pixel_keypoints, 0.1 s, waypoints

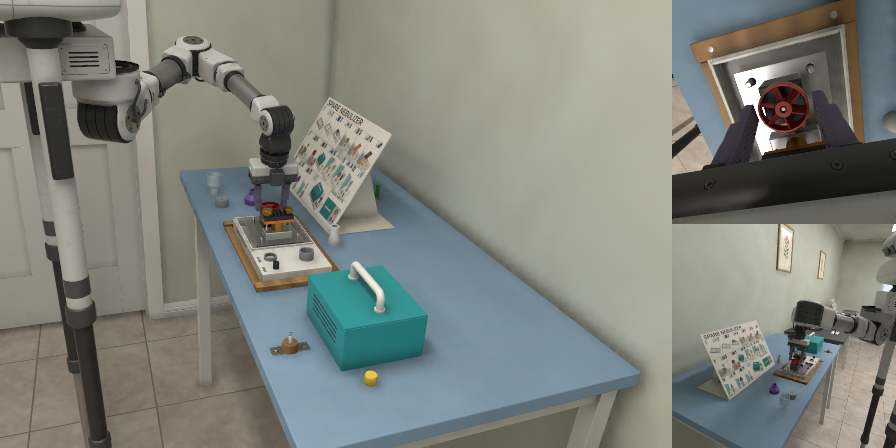R -162 -49 1459, -12 83 55, 93 -9 35, 55. Base. Camera 1490, 7 -91 -41

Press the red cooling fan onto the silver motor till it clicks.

R437405500420471500449467500 B500500500
